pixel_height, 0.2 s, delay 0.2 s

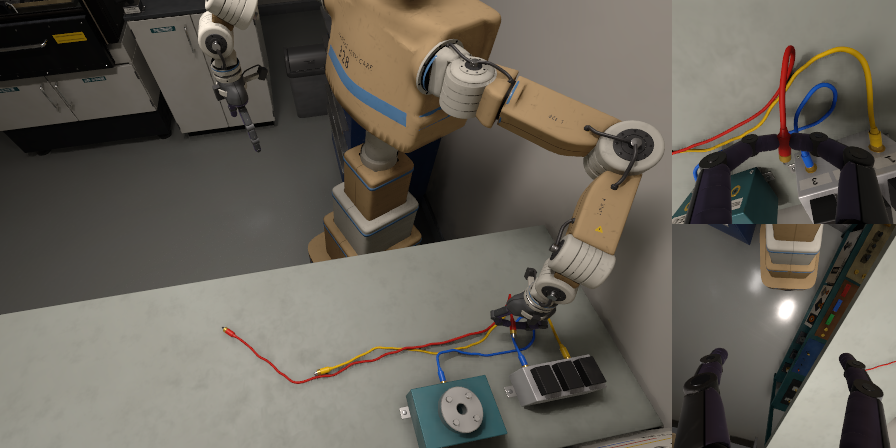R -242 610 698, 0 100 0, 52 0 -86, 126, tips 0 -74 146, 0 74 147. L 394 863 279, -2 100 -4, 98 1 -19, 7, tips 0 12 129, 0 -11 129. Base. Camera 941, -2 83 56, 100 3 0

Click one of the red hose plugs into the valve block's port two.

R244128330500500500500 L534339048499460499493t500487492i500520488 B500500500
